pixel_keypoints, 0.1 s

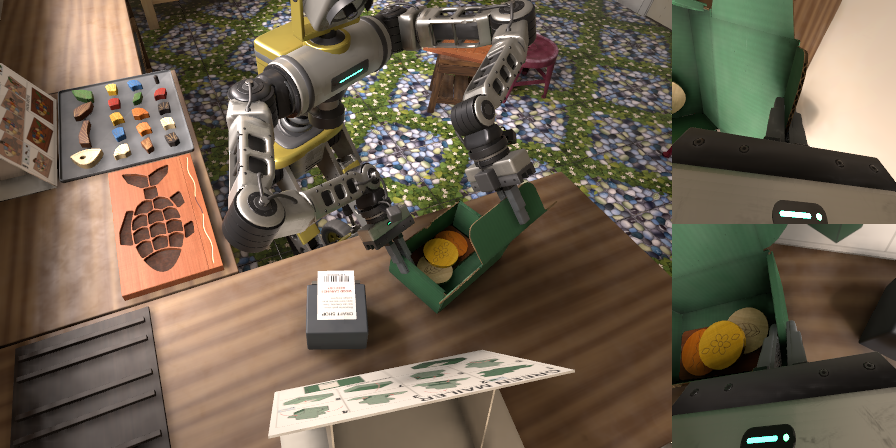R 151 90 973, 47 86 19, -75 50 -42, 9. L 342 -13 842, 48 86 18, 46 -6 -89, 2. Base. Camera 867, 0 -64 -77

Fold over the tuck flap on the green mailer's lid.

R544489500572556499565564502 L658409502687493505680495499 B500500500
